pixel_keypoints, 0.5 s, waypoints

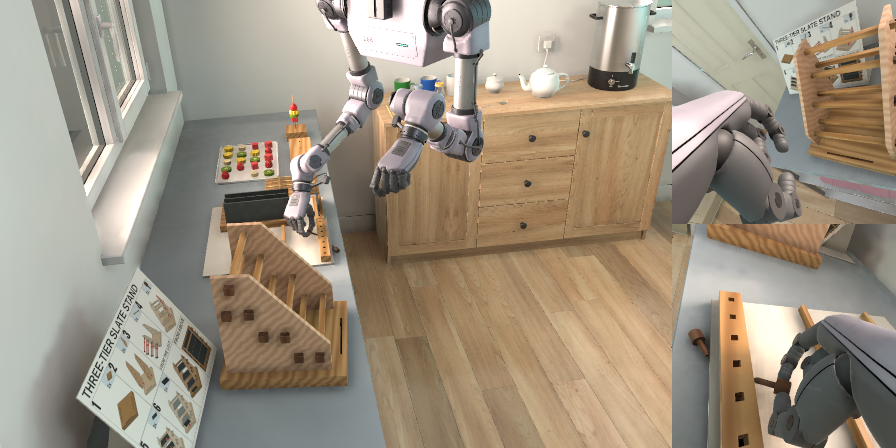R -88 34 2072, 28 87 41, -47 50 -73, 4, tips 16 32 108, 22 58 110, 5 44 64, -12 42 57, -27 39 53. L 129 -66 1514, 2 90 44, 70 -32 64, 11, tips 15 -28 108, 22 -65 109, 5 -44 74, -11 -40 66, -27 -38 59. Base. Camera 1083, -6 -86 -50

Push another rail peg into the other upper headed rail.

R441459486454507484452511488t501502500i500497499m500500503r500499502l500500500 L554385500556455498550460501t500500500i499501500m500500500r500500499l500500499 B500500500
